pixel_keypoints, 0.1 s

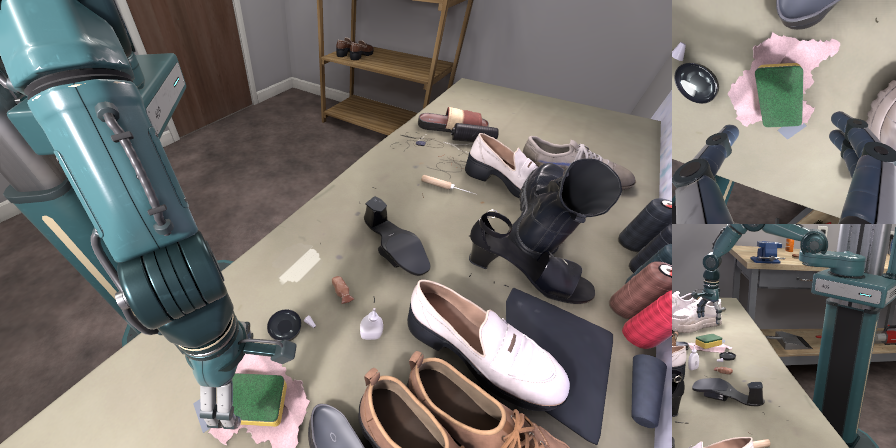R -132 208 422, 1 72 69, -7 69 -72, 83, tips 0 -49 122, 10 49 123, -10 49 123. Camera 563, -1 -72 -70

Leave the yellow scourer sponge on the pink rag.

R372657465410664479386793467t500499500i500500500m500500500
